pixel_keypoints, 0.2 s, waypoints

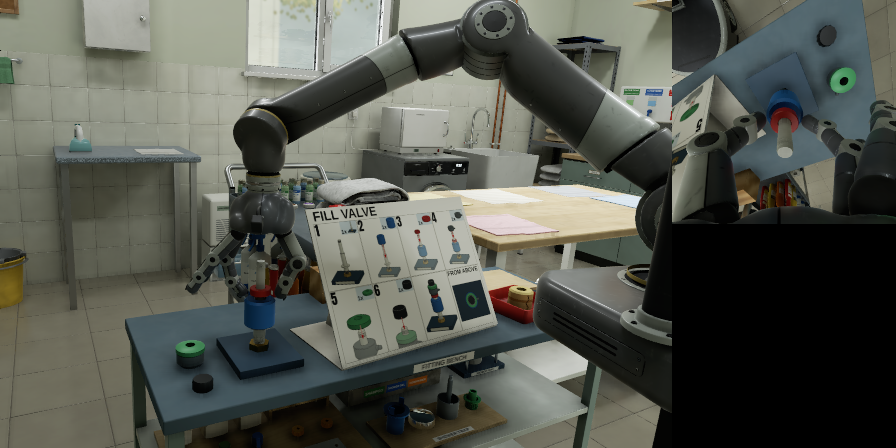R -135 111 962, -5 97 23, -100 -6 0, 48, tips 0 -37 176, 30 114 165, 0 35 178, -30 112 167. Camera 1259, 5 -97 -23

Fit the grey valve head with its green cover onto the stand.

R426484497447584497402579497t500492500i500509493m500508500r500511491
